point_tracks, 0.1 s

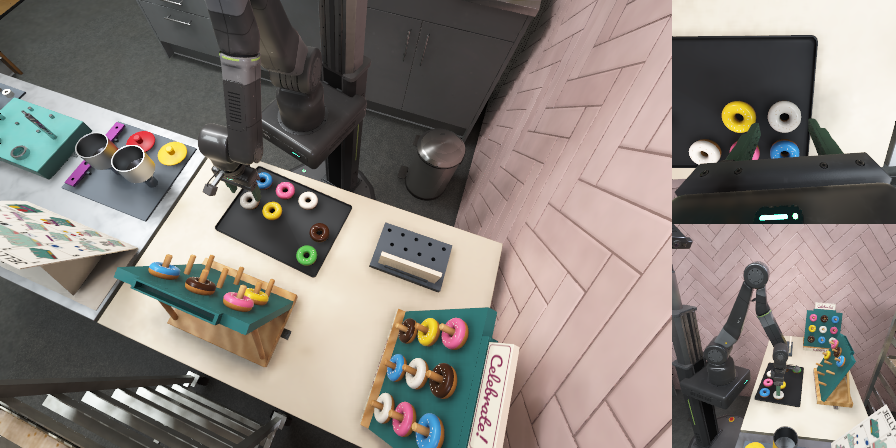R -263 -91 947, 1 42 91, -93 -33 17, 69. Base. Camera 888, -1 -41 -91
0: (232.2, 167.8, 0.839)
1: (258.2, 196.4, 0.940)
2: (231.2, 186.8, 0.955)
base: (0.000, 0.000, 0.000)

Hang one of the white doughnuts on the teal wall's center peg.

0: (232.4, 169.1, 0.845)
1: (258.2, 197.4, 0.946)
2: (231.3, 187.8, 0.961)
